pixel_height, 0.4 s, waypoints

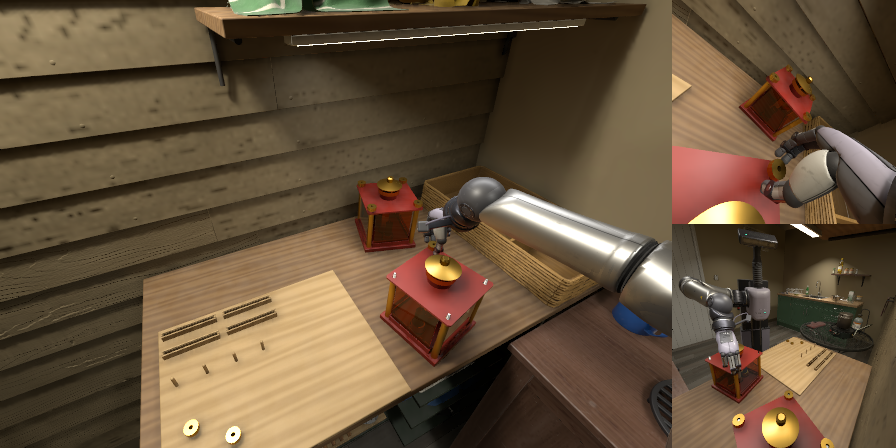R 210 437 492, 0 100 -1, -5 1 100, 31, tips 12 17 105, 20 61 105, 5 61 105, -8 33 55. Base. Camera 594, 0 61 79, 100 0 0

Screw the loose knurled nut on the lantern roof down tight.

R433243158501395500498t500502500i500499500m500498500r500500501 B500500500
